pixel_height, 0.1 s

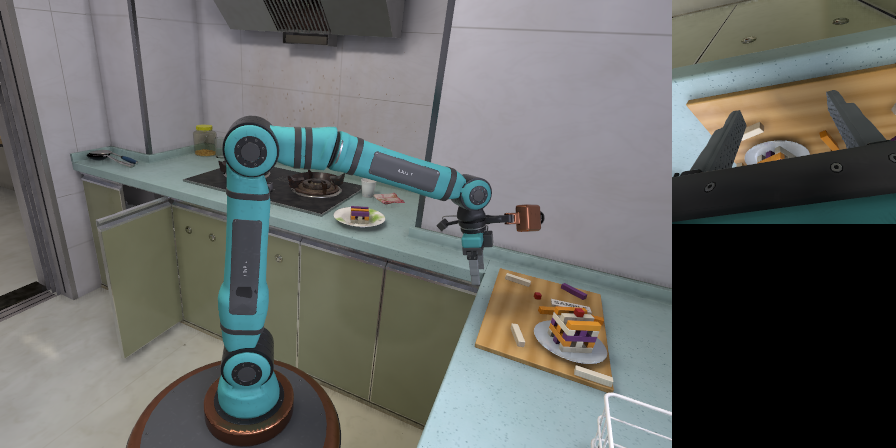R 413 535 972, 24 96 -11, 41 0 91, 83. Base. Camera 1030, 2 39 92, 100 -6 0

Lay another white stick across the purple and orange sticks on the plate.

R501292482498482495500 B500500500
